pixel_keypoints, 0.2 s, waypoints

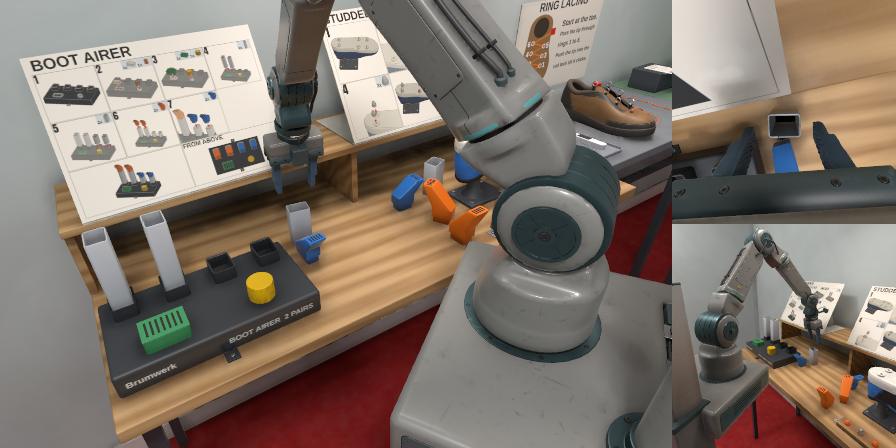R -87 -87 950, -3 71 70, 92 -25 30, 62. Base. Camera 603, -5 -83 -56

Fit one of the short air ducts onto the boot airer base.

R458386517443460519476449514 B500500500
